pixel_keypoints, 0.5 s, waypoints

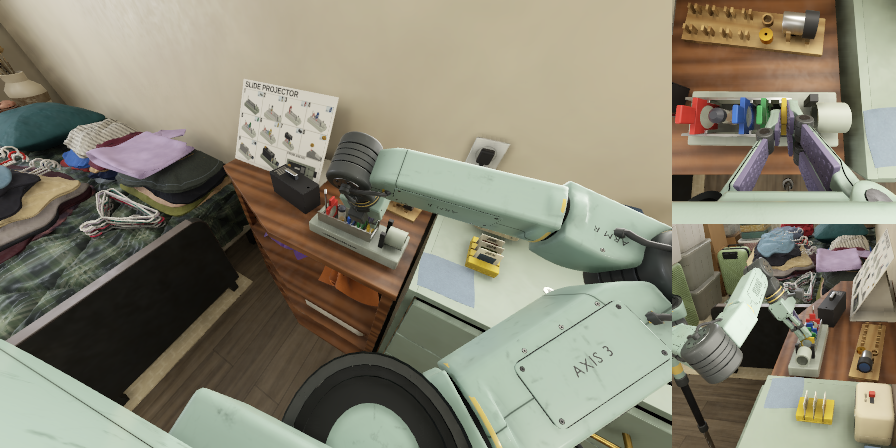R 89 -17 554, 25 28 93, 86 38 -35, 6. Camera 1321, 0 -69 -72

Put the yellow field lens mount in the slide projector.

R529460504528486506542493499
